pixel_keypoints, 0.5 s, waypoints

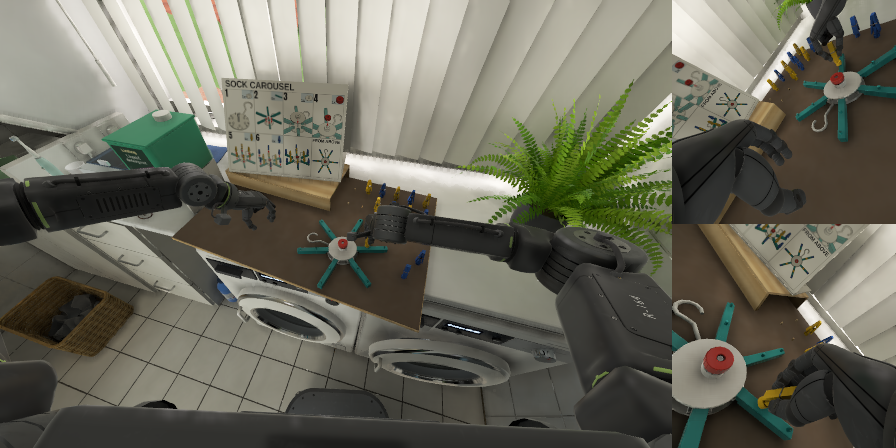R 97 43 641, 0 65 76, -1 -76 65, 6, tips 13 30 104, 19 49 105, 6 49 105, -8 36 47, -18 35 43. L -201 -5 610, 0 65 76, -73 52 -44, 36, tips 12 -15 104, 20 -63 105, 6 -64 105, -8 -34 55, -18 -33 50. Base. Head 2 49. Camera 584, 0 -65 -76

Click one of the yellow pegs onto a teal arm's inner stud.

R538471521533525501533519496t501514495i499493497m499492497r500500500l500500500 L413445500418503503433489497t500500500m500500500r500500500l500500499 B500500500
